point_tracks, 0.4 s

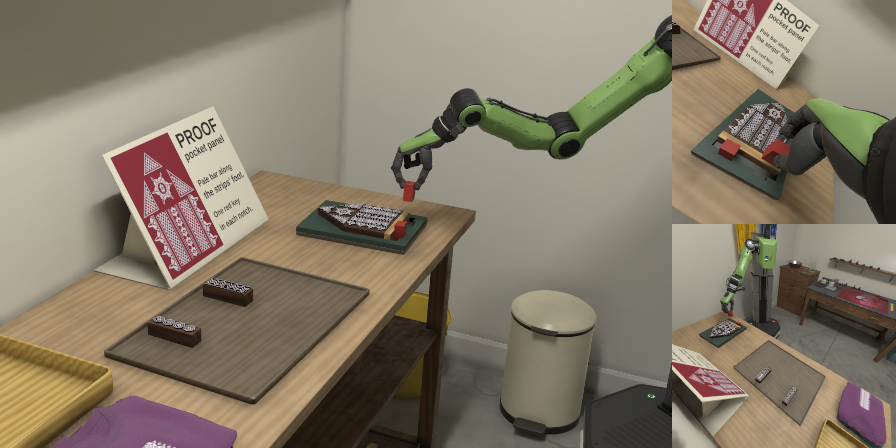R 173 -95 2139, -9 93 34, -94 -20 27, 16, tips 14 31 124, 24 62 125, 6 62 125, -10 43 56. Base. Camera 854, 3 -92 -39
0: (415.8, 132.5, 2.098)
1: (416.9, 183.8, 2.134)
2: (401.9, 181.0, 2.144)
3: (0.014, 0.031, 0.124)
4: (0.024, 0.062, 0.125)
5: (0.006, 0.062, 0.125)
6: (-0.010, 0.043, 0.056)
base: (0.000, 0.000, 0.000)

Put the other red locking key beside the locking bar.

0: (420.8, 142.4, 2.112)
1: (419.0, 192.8, 2.149)
2: (410.3, 191.1, 2.155)
3: (0.015, 0.054, 0.116)
4: (0.022, 0.052, 0.122)
5: (0.006, 0.050, 0.120)
6: (-0.010, 0.042, 0.057)
